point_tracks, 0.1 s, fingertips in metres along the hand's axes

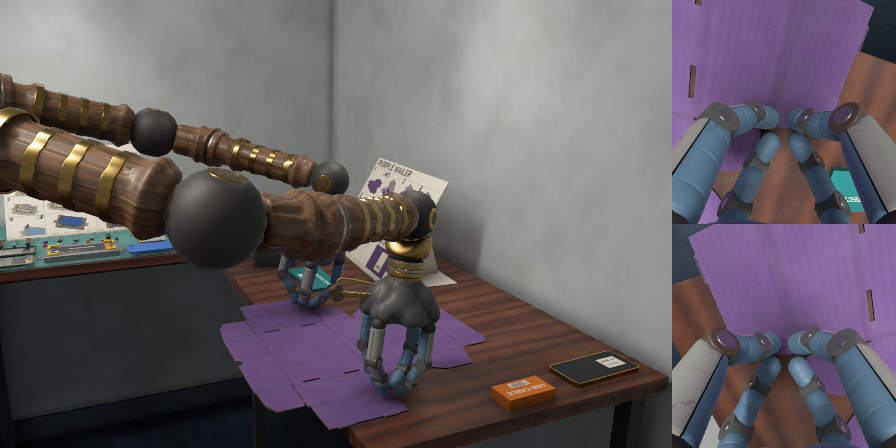R 90 263 1024, -12 99 12, 61 -2 79, 19, tips 0 -19 179, 19 0 179, 0 20 179, -19 0 179. L -70 167 1381, -21 92 33, -97 -23 3, 19, tips 0 19 179, 21 0 179, 0 -20 179, -19 0 179. Base. Camera 538, 1 -97 -25
0: (398.0, 310.9, 1.010)
1: (382.2, 383.0, 1.009)
2: (394.7, 377.6, 1.040)
3 thumb: (0.000, -0.019, 0.179)
4 index: (0.019, 0.000, 0.179)
5 middle: (0.000, 0.020, 0.179)
6 ring: (-0.019, 0.000, 0.179)
10: (314.2, 249.0, 1.341)
11: (295.5, 295.2, 1.381)
12: (312.3, 299.2, 1.380)
13 thumb: (0.000, 0.019, 0.179)
14 index: (0.021, 0.000, 0.179)
15 middle: (0.000, -0.020, 0.179)
16 ring: (-0.019, 0.000, 0.179)
base: (0.000, 0.000, 0.000)

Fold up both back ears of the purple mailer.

0: (399.9, 305.9, 1.013)
1: (386.9, 377.2, 1.016)
2: (395.6, 372.7, 1.041)
3 thumb: (0.000, -0.014, 0.179)
4 index: (0.013, 0.000, 0.179)
5 middle: (0.000, 0.015, 0.179)
6 ring: (-0.013, 0.000, 0.179)
10: (316.1, 246.1, 1.340)
11: (300.4, 293.3, 1.380)
12: (313.2, 296.4, 1.378)
13 thumb: (0.000, 0.014, 0.179)
14 index: (0.016, 0.000, 0.179)
15 middle: (0.000, -0.015, 0.179)
16 ring: (-0.014, 0.000, 0.179)
